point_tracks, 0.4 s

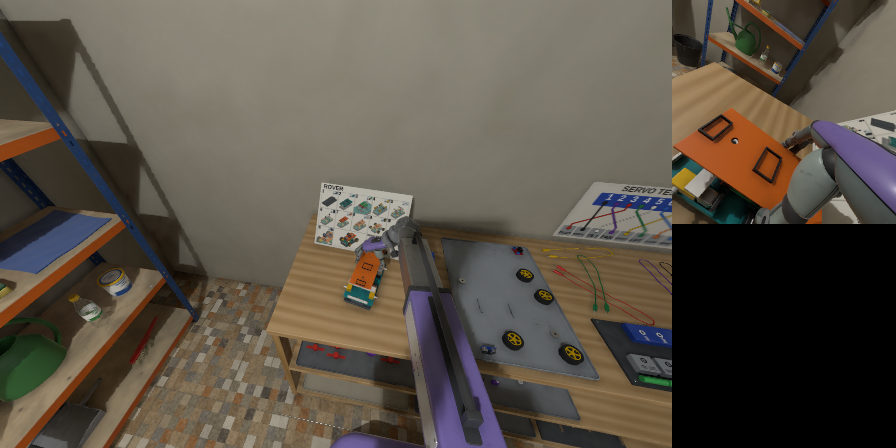R 131 155 994, -3 80 60, -92 -25 29, 79, tips 15 -1 122, 24 93 122, 6 93 123, -8 29 65, -17 31 57. Base. Camera 1680, 0 -76 -65
0: (370.9, 239.0, 0.922)
1: (379.6, 265.4, 0.980)
2: (355.8, 258.1, 1.009)
3: (0.015, -0.001, 0.122)
4: (0.024, 0.093, 0.122)
5: (0.006, 0.093, 0.123)
6: (-0.008, 0.029, 0.065)
7: (-0.017, 0.031, 0.057)
base: (0.000, 0.000, 0.000)

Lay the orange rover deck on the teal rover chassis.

0: (370.7, 240.2, 0.925)
1: (377.6, 265.9, 0.985)
2: (357.4, 259.6, 1.010)
3: (0.016, 0.017, 0.122)
4: (0.023, 0.080, 0.124)
5: (0.006, 0.088, 0.123)
6: (-0.008, 0.029, 0.064)
7: (-0.016, 0.031, 0.058)
